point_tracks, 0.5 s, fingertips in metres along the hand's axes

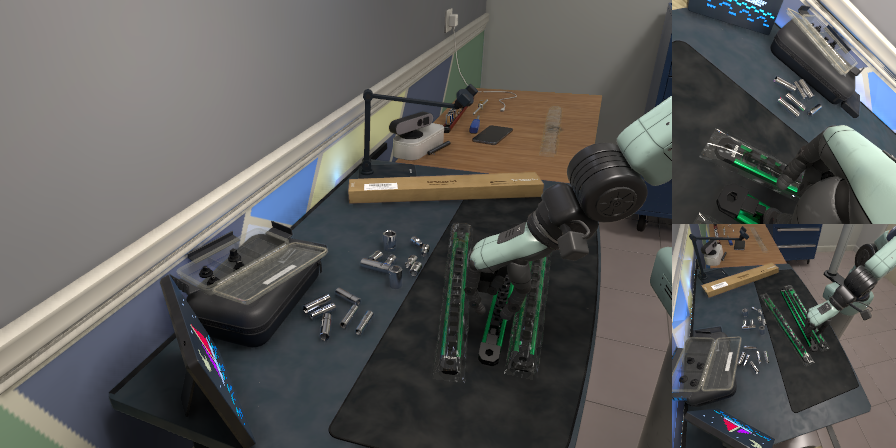R 228 123 781, 5 88 47, -92 -14 36, 10, tips 15 29 124, 15 64 125, 6 44 74, -10 40 66, -21 39 59. Camera 561, -5 -88 -47
0: (499.6, 235.7, 0.724)
1: (502.8, 309.8, 0.775)
2: (481.6, 305.7, 0.786)
3 thumb: (0.015, 0.029, 0.124)
4 index: (0.015, 0.064, 0.125)
5 middle: (0.006, 0.044, 0.074)
6 ring: (-0.010, 0.040, 0.066)
7 little: (-0.021, 0.039, 0.059)

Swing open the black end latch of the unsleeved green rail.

0: (498.1, 258.1, 0.743)
1: (500.1, 328.6, 0.795)
2: (481.8, 325.1, 0.804)
3 thumb: (0.015, 0.030, 0.124)
4 index: (0.016, 0.064, 0.125)
5 middle: (0.006, 0.043, 0.074)
6 ring: (-0.010, 0.039, 0.066)
7 little: (-0.021, 0.038, 0.059)
